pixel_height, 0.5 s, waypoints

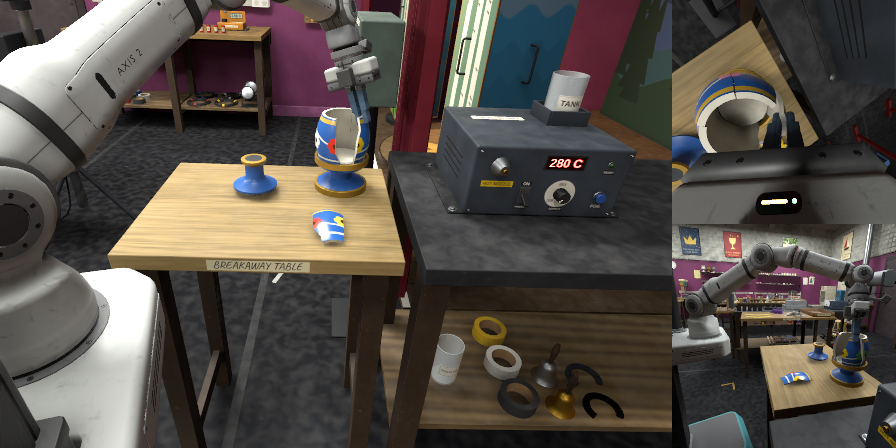R 72 281 932, 30 94 -15, 85 -34 -41, 7. Camera 465, 2 52 86, 100 -4 0

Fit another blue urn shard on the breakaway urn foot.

R363116184501489500498
